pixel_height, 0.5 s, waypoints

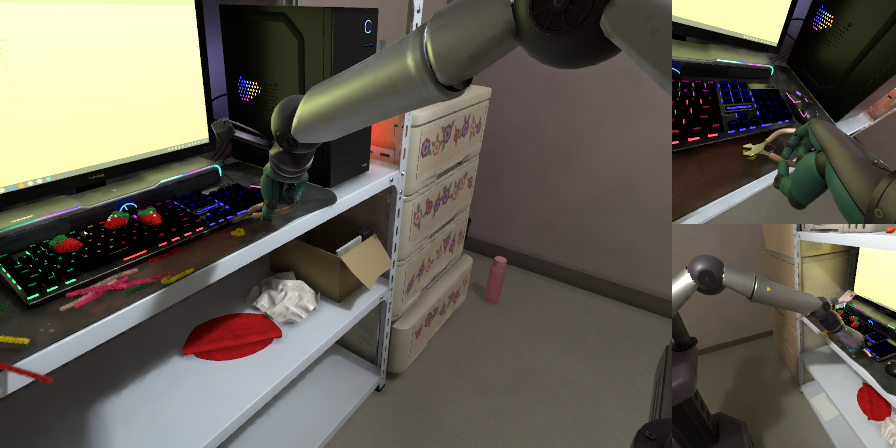R -116 340 688, -22 97 -1, -9 -1 100, 0, tips 18 37 105, 19 54 108, 6 45 62, -10 43 56, -22 42 51. Camera 374, 1 45 89, 100 -2 0

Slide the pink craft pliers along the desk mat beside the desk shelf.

R288210030500504500501t501504498i501495497m500500501r500500500l500500500
